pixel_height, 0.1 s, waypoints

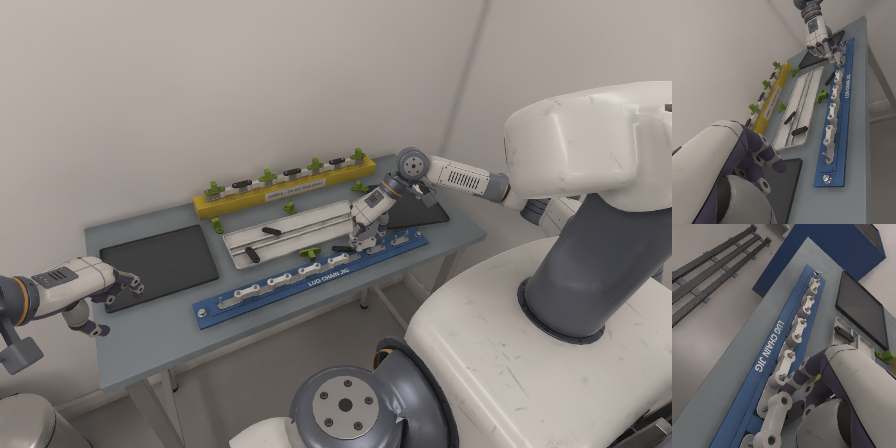R 127 653 670, 1 100 1, -88 1 -47, 36, tips 15 12 125, 15 80 125, 7 45 62, -10 43 56, -22 42 51. L -294 511 340, 13 97 22, -49 26 -83, 34, tips 15 -13 124, 15 -80 125, 7 -43 74, -10 -40 66, -22 -39 60. Base. Camera 712, 5 67 74, 100 -8 0

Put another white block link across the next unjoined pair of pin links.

R364242050500499502485t500509499i500491499m500500500r500500500l501499501 L119309201500500500501t499501500i500500500m500500500r500500500l501499499 B500501500
